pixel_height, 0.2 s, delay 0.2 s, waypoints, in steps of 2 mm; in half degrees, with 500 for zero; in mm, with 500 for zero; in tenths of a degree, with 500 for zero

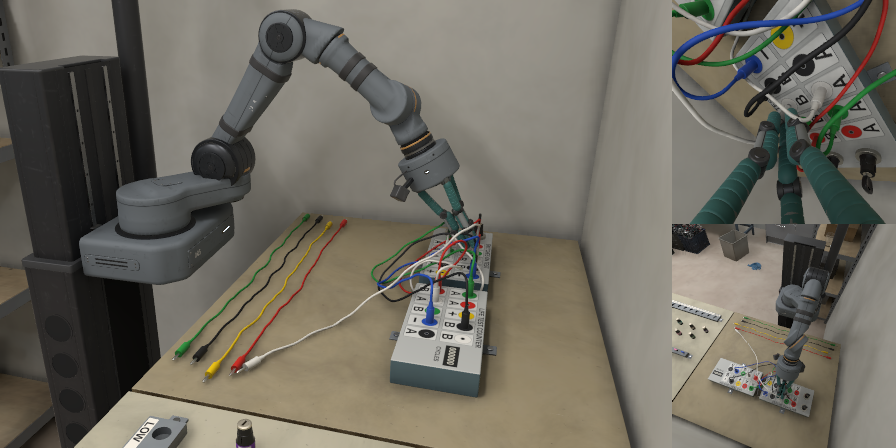R 260 441 1050, 51 85 -13, -84 52 17, 8. Base. Camera 1340, 0 36 93, 100 -1 0

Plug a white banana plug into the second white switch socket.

R468249440501500500492 B500500500
